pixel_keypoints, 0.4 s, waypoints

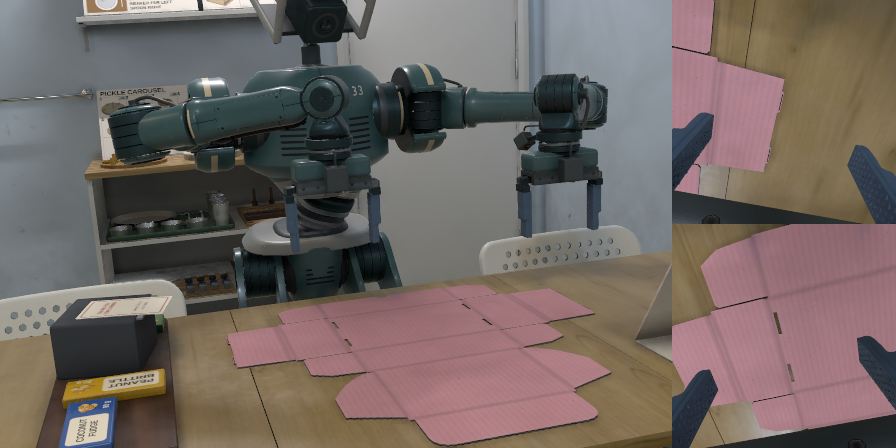R -1 22 1143, 6 98 21, 97 -11 21, 110. L 359 3 1230, 6 98 19, 97 -11 21, 106. Base. Camera 398, -6 -98 -21

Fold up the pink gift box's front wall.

R493402500456529500540514500 L676404465716515454647527454 B500500500
